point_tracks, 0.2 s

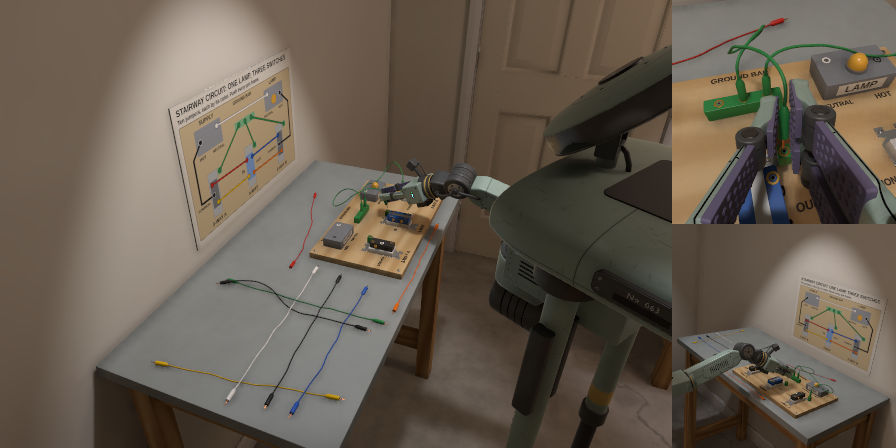R 145 -81 1492, -68 11 72, 62 -43 65, 8. Base. Camera 823, -2 -84 -54
0: (419.6, 188.0, 1.406)
1: (383.3, 196.6, 1.483)
2: (388.6, 192.7, 1.501)
base: (0.000, 0.000, 0.000)

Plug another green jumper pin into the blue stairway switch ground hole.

0: (420.0, 189.3, 1.408)
1: (384.5, 197.2, 1.488)
2: (388.4, 194.4, 1.501)
